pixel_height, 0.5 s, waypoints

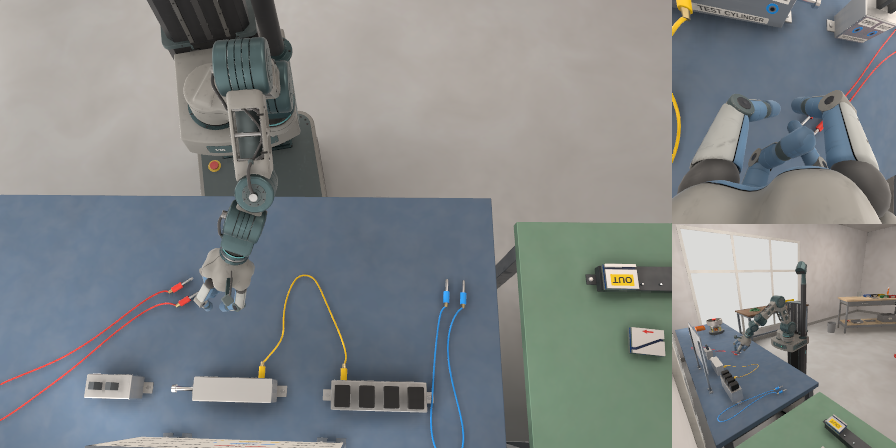R -321 1214 215, -38 83 -41, -71 3 71, 21, tips 0 -20 157, 27 0 158, 0 20 158, 24 0 99. Base. Camera 1292, -5 95 30, 100 5 0

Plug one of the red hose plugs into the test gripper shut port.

R187289063508522496499t500499500i500500500m500500500r500500501
